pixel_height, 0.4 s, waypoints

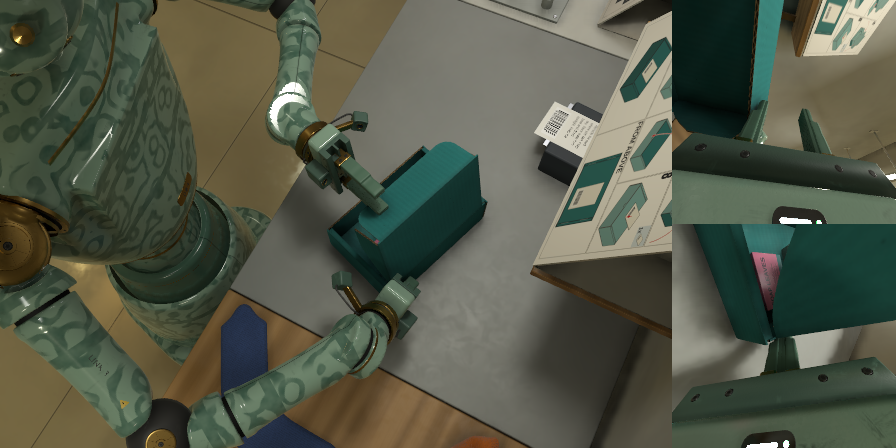R 15 1105 339, 40 67 63, 51 -73 45, 0. L -31 919 420, 66 -10 -74, -7 -100 6, 43. Base. Camera 1161, -9 92 38, 100 10 0

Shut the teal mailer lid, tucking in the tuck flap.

R409285056 L368193222530499528501 B500500500
